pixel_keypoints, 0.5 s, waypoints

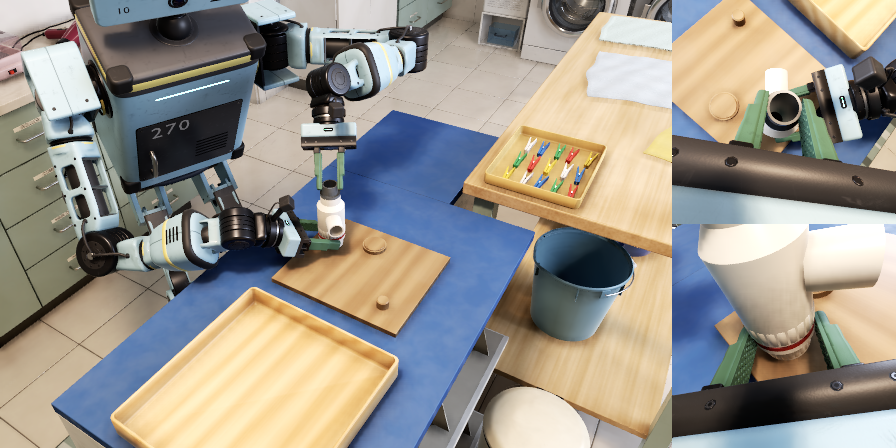R -16 26 1247, 87 8 49, 37 56 -74, 57. L -12 -82 1167, 2 100 -3, -100 2 5, 31. Base. Camera 829, -2 -79 -62

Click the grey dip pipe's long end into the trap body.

R441511501485504498497532503 L493354501473441502514439501 B500500500
